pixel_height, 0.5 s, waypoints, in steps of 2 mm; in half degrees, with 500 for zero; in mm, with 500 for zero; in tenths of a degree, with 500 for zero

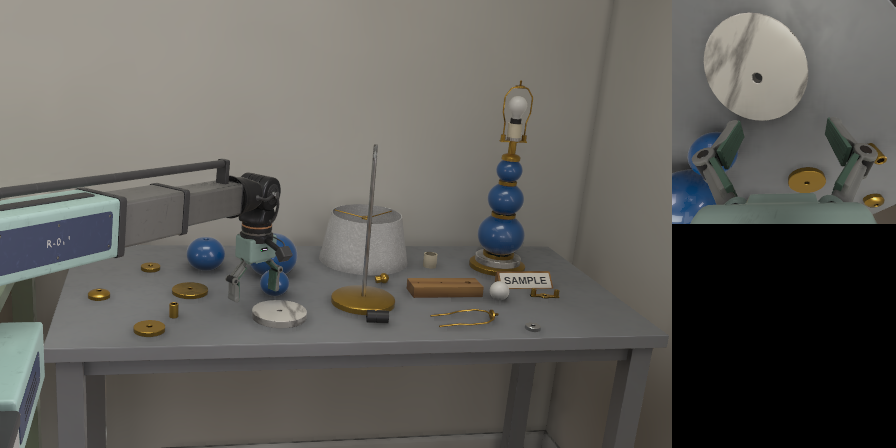R -131 652 1622, 0 100 0, -70 0 -71, 96. Base. Camera 1412, 2 29 96, 100 -7 0

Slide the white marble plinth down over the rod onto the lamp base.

R259287386502503498500
